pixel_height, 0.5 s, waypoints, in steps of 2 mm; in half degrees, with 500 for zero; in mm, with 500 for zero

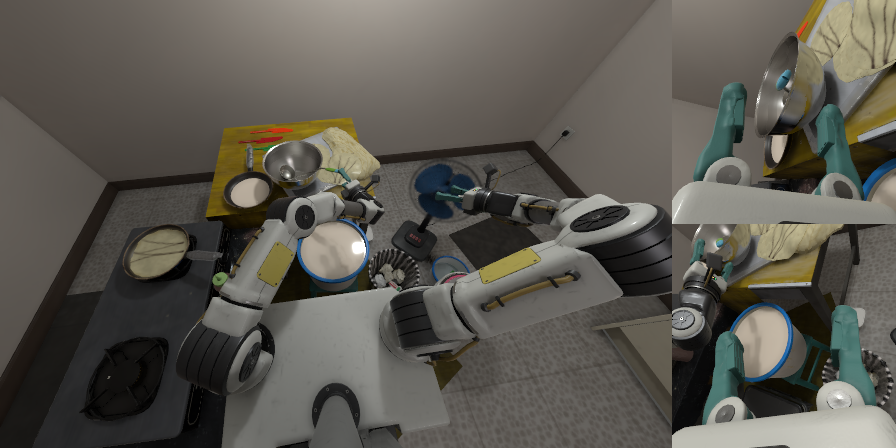R 345 534 455, -59 47 66, 80 26 54, 72. L 28 614 591, -45 13 89, 22 98 -3, 58. Camera 1488, 0 84 54, 100 0 0

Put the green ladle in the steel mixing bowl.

R446192477 L348180451500500500500
